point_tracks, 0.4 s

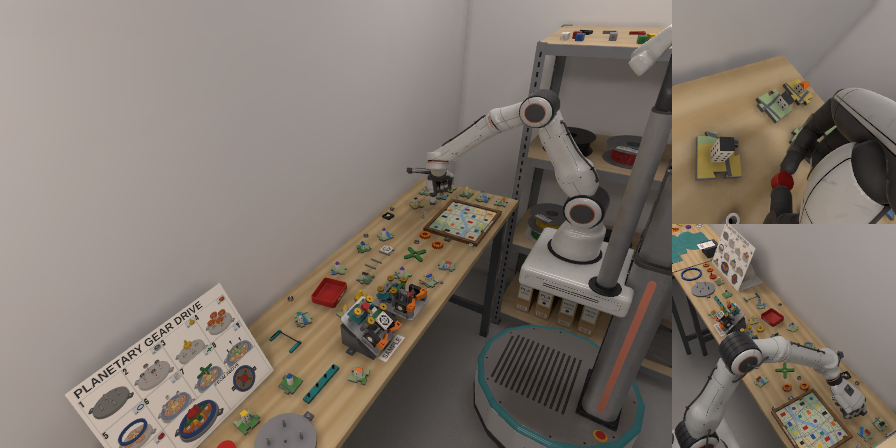R 432 -101 1901, 8 84 53, 27 -53 80, 6, tips 24 47 154, 25 84 156, 9 64 89, -15 61 79, -31 59 72. Base. Camera 1004, -8 -84 -54
0: (433.2, 176.0, 1.837)
1: (431.9, 201.7, 1.890)
2: (432.4, 198.8, 1.911)
3: (0.024, 0.047, 0.154)
4: (0.025, 0.084, 0.156)
5: (0.009, 0.064, 0.089)
6: (-0.015, 0.061, 0.079)
7: (-0.031, 0.059, 0.072)
base: (0.000, 0.000, 0.000)

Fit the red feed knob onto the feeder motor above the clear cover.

0: (428.1, 180.1, 1.747)
1: (427.6, 206.6, 1.803)
2: (426.7, 204.2, 1.820)
3: (0.025, 0.052, 0.152)
4: (0.026, 0.079, 0.154)
5: (0.009, 0.063, 0.089)
6: (-0.015, 0.062, 0.079)
7: (-0.030, 0.059, 0.072)
